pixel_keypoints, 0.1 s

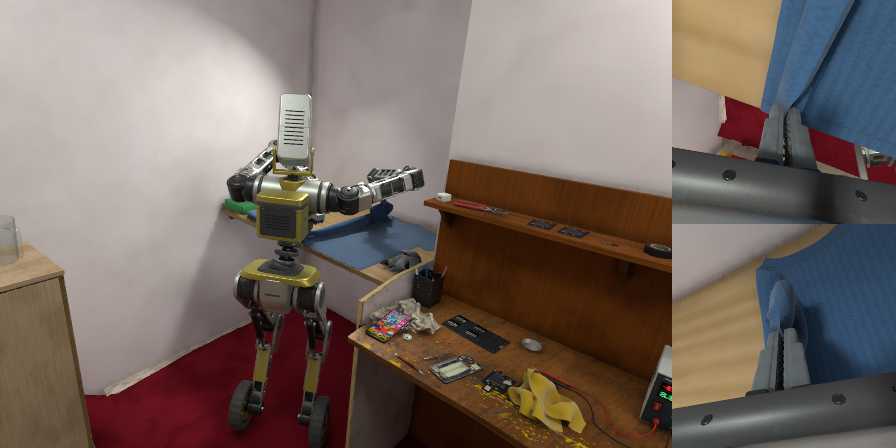R 244 -111 2033, 29 55 79, 65 49 -58, 3. L -129 33 1780, -26 84 49, 67 51 -53, 4. Base. Camera 1492, 6 -95 -32

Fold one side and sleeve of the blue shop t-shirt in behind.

R535437509540457507541458511 L474472506469508507468505503
